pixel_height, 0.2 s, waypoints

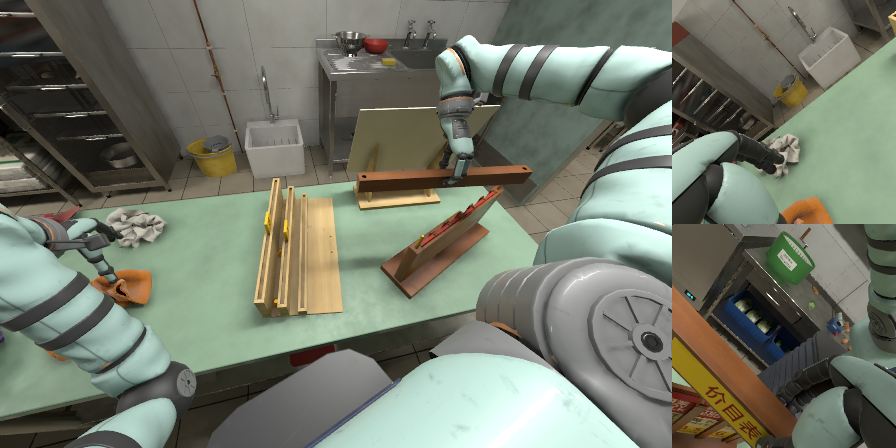R 256 302 399, -1 100 0, 9 0 -100, 21, tips 12 23 104, 20 56 105, 6 56 105. L -390 366 216, 0 100 0, 48 0 -88, 81, tips 13 10 103, 18 -89 104, 3 -90 105. Base. Head -29 46. Camera 605, 3 77 64, 100 -4 0

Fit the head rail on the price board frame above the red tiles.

R472182287500456499485t501518494i499492498m500492497 L112255238500500500500 B500500500
